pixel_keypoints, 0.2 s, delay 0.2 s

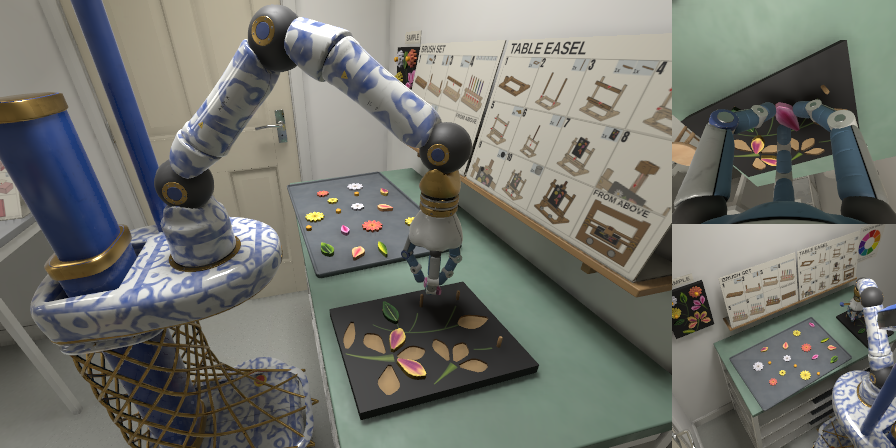R 176 106 599, 6 87 49, 74 30 -61, 24, tips 0 -19 146, 18 10 147, -17 10 146. Base. Camera 470, -6 -87 -49

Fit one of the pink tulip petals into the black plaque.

R610545364595627374610641380t500502499i496498498m503499499 B500500500
